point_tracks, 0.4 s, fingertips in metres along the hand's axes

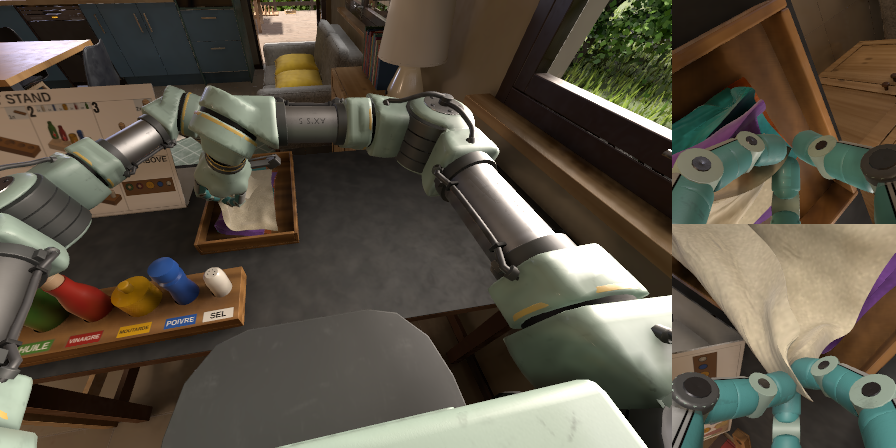R -243 -64 522, -44 28 85, -9 93 -35, 0, tips 0 -1 139, 10 8 148, -7 6 147. L -283 -191 711, 6 11 99, -24 -96 12, 5, tips 0 15 147, 8 -3 146, -8 -3 146. Base. Head -10 48. Camera 477, 0 -66 -75
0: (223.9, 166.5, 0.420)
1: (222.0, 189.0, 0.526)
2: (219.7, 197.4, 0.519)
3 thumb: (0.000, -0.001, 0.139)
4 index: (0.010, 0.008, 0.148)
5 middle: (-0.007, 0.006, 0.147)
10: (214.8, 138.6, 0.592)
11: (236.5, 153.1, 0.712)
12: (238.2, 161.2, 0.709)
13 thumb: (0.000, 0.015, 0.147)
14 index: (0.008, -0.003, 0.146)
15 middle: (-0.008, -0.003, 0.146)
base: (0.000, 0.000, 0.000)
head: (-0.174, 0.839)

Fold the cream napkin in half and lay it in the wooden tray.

0: (218.5, 173.3, 0.429)
1: (218.7, 194.8, 0.536)
2: (216.7, 203.1, 0.529)
3 thumb: (0.000, 0.005, 0.135)
4 index: (0.003, 0.002, 0.144)
5 middle: (-0.003, 0.002, 0.144)
10: (212.3, 142.5, 0.598)
11: (234.4, 157.0, 0.719)
12: (235.7, 163.4, 0.716)
13 thumb: (0.000, 0.014, 0.147)
14 index: (0.003, -0.003, 0.144)
15 middle: (-0.005, -0.003, 0.145)
head: (-0.176, 0.839)
